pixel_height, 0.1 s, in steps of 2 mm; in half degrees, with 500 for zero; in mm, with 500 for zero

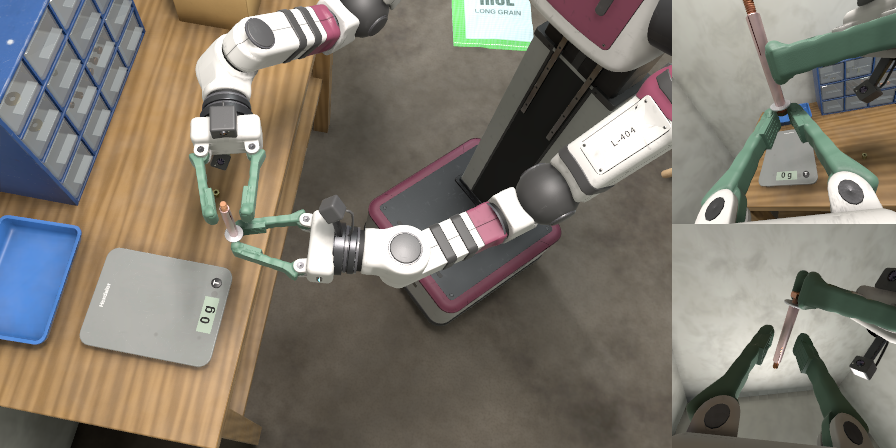R -112 660 284, 8 1 -100, 100 0 8, 26. L -100 720 268, -100 0 10, 10 0 100, 11. Camera 1722, 3 93 37, 100 -3 0

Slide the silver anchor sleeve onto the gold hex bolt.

R227189531500500500500 L243237502500500500489
